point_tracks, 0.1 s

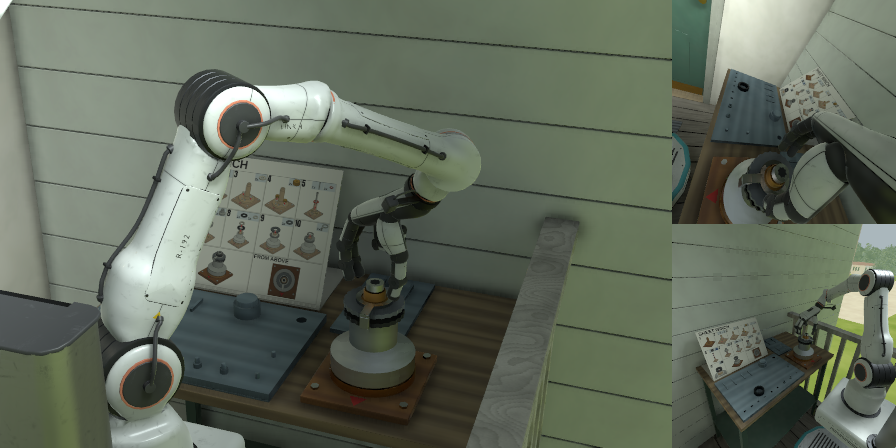R 66 98 1563, -4 92 39, -65 -32 69, 80, tips 21 16 177, 34 117 178, 9 117 177, -14 57 91, -31 56 82. Base. Camera 952, 1 -91 -42
0: (376.3, 215.6, 1.517)
1: (391.9, 288.8, 1.529)
2: (353.7, 268.3, 1.598)
3: (0.021, 0.016, 0.177)
4: (0.034, 0.117, 0.178)
5: (0.009, 0.117, 0.177)
6: (-0.014, 0.057, 0.091)
7: (-0.031, 0.056, 0.082)
base: (0.000, 0.000, 0.000)

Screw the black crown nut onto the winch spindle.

0: (362.9, 210.5, 1.514)
1: (374.6, 284.8, 1.523)
2: (337.8, 264.2, 1.591)
3: (0.022, 0.017, 0.177)
4: (0.033, 0.116, 0.178)
5: (0.009, 0.116, 0.177)
6: (-0.014, 0.057, 0.093)
7: (-0.030, 0.056, 0.084)
